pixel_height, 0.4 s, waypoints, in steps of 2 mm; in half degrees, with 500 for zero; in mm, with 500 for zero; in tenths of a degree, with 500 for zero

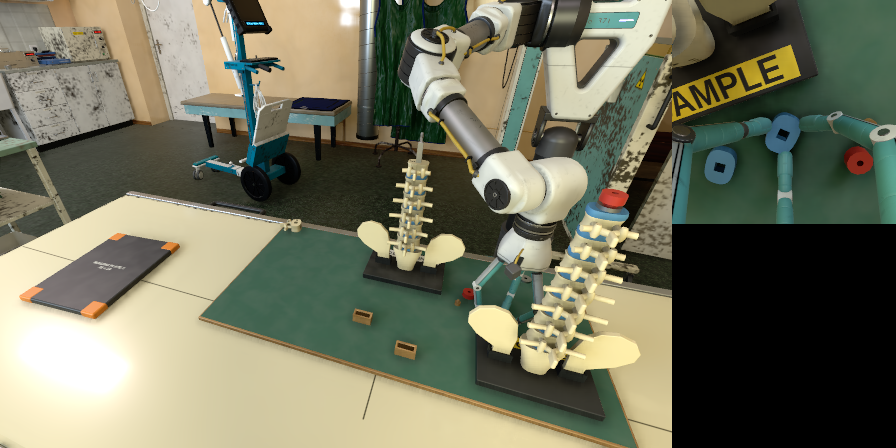R 328 504 468, 0 100 0, -35 0 94, 31, tips 0 -20 199, 20 12 199, -19 12 199. Base. Camera 1253, 0 52 86, 100 1 0

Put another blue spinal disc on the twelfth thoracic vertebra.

R501313379500499500485t500507498i491494497m508493497 B500500500
